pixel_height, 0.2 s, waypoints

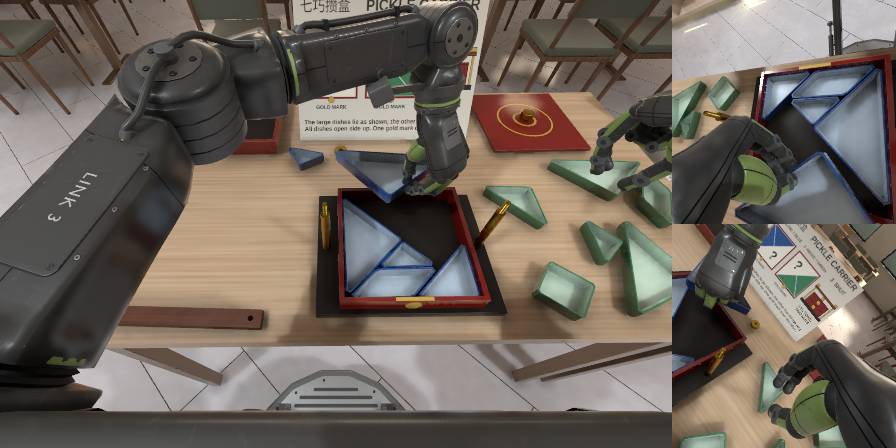R 365 278 275, 0 100 -1, -38 1 92, 18, tips 14 30 124, 23 63 126, 6 64 125, -10 40 66, -21 39 59. L 129 379 350, -22 94 26, -58 -34 74, 0, tips 15 -39 124, 23 -53 125, 6 -53 125, -10 -43 56, -22 -41 51. Base. Head 0 55. Camera 499, 0 82 57, 100 0 0

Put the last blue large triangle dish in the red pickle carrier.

R616171220t500500500i500500500m500500500r500500500l500500499 L428195113501489500500t502478491i498508497m499511494r500500500l500500500 B500500500
